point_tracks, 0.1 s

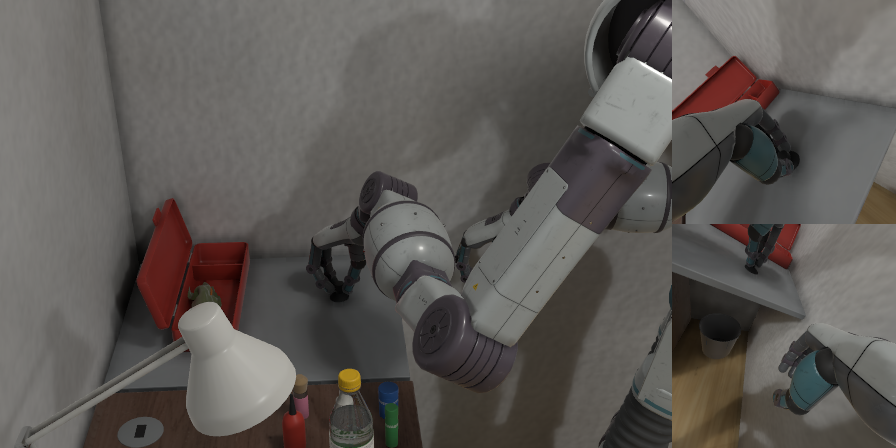R 310 119 2025, 4 88 47, -91 -17 39, 32, tips 21 32 153, 30 84 155, 6 84 154. L 8 117 1920, 3 88 47, 88 20 -42, 11, tips 21 -42 153, 29 -75 154, 6 -73 153. Base. Camera 1043, -4 -88 -47
0: (485.1, 229.3, 1.968)
1: (495.1, 282.0, 2.015)
2: (471.1, 277.3, 2.035)
3: (0.021, 0.032, 0.153)
4: (0.030, 0.084, 0.155)
5: (0.006, 0.084, 0.154)
10: (337.5, 228.9, 1.864)
11: (346.1, 283.9, 1.914)
12: (332.1, 280.4, 1.927)
13: (0.021, -0.042, 0.153)
14: (0.029, -0.075, 0.154)
15: (0.006, -0.073, 0.153)
base: (0.000, 0.000, 0.000)

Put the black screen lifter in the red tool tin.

0: (485.1, 229.4, 1.968)
1: (495.2, 282.1, 2.015)
2: (471.1, 277.3, 2.035)
3: (0.022, 0.031, 0.153)
4: (0.030, 0.085, 0.154)
10: (336.1, 218.6, 1.855)
11: (342.2, 273.6, 1.907)
12: (333.2, 271.3, 1.915)
13: (0.022, -0.048, 0.151)
14: (0.030, -0.070, 0.153)
15: (0.006, -0.071, 0.153)
